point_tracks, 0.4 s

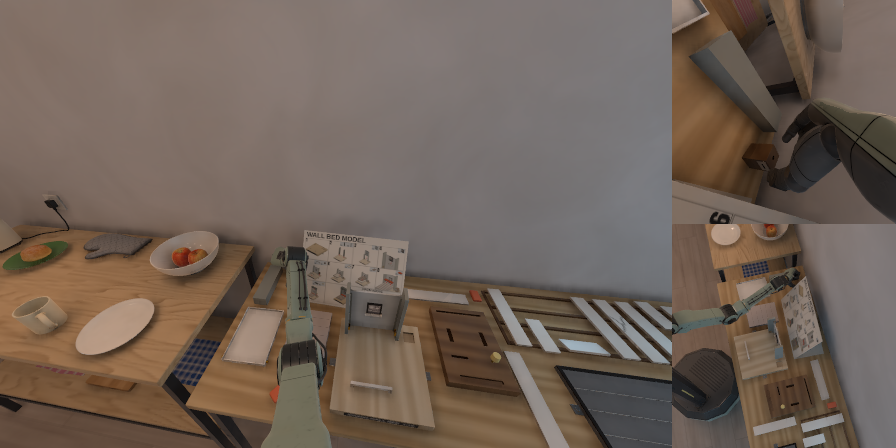R -207 186 1018, 24 35 90, -92 -21 33, 33, tips 20 20 149, 20 92 150, 8 52 90, -14 48 80. Base. Head -30 33. Camera 796, 0 -84 -55
0: (277.0, 258.4, 0.910)
1: (294.6, 265.6, 1.009)
2: (284.5, 262.4, 1.027)
3: (0.020, 0.020, 0.149)
4: (0.020, 0.092, 0.150)
5: (0.008, 0.052, 0.090)
6: (-0.014, 0.048, 0.080)
base: (0.000, 0.000, 0.000)
head: (-0.518, 0.578)

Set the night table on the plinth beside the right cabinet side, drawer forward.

0: (279.5, 262.1, 0.940)
1: (296.8, 268.9, 1.038)
2: (287.2, 265.6, 1.057)
5: (0.007, 0.052, 0.089)
